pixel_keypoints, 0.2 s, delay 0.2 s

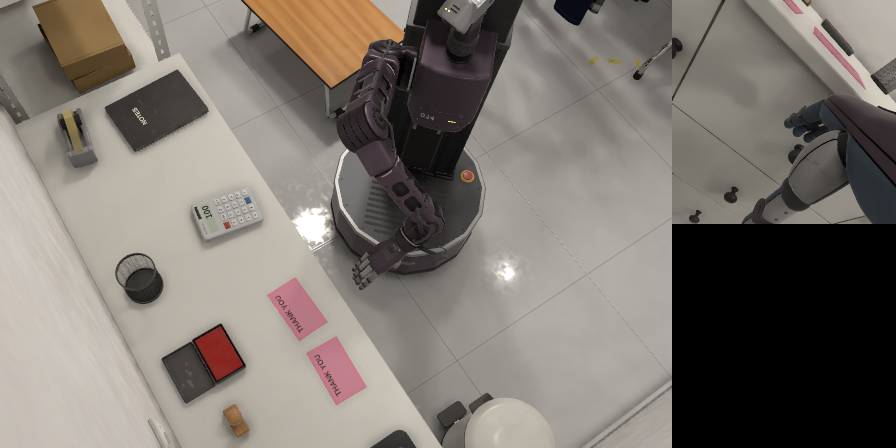R 100 124 1568, -20 49 85, -82 39 -42, 81, tips 12 -11 103, 18 89 104, 3 90 106, -10 90 102, -23 88 86. Camera 2203, 6 -42 -91

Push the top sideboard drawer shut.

done
